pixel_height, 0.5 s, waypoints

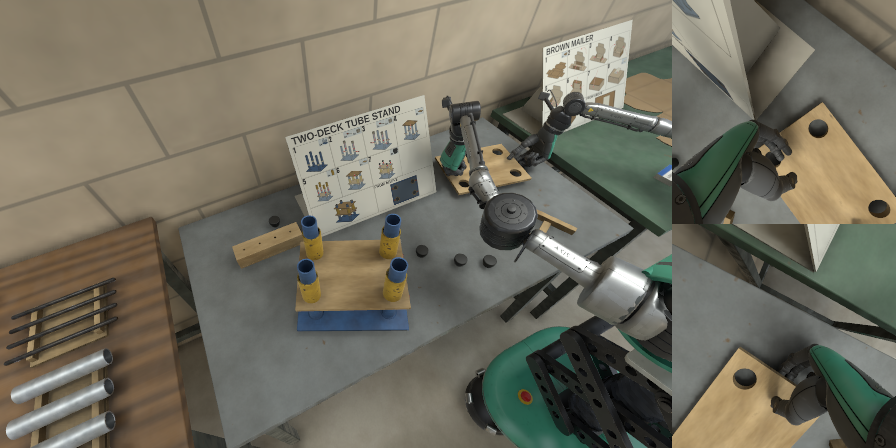R 565 738 827, -79 59 -18, 57 81 13, 24, tips 15 27 124, 24 67 126, 6 65 125, -10 40 66, -21 39 60. L 376 696 765, 71 69 18, 67 -73 16, 25, tips 15 -27 124, 24 -67 126, 6 -66 125, -10 -40 66, -21 -39 60. Base. Camera 770, -3 79 61, 100 4 0

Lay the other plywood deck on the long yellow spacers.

R510159031500500500494t500505500i500494500m500503500r500500499l500500500 L463164074500500500499t500500499i500500500m500500500r500500500l500499500 B500500500
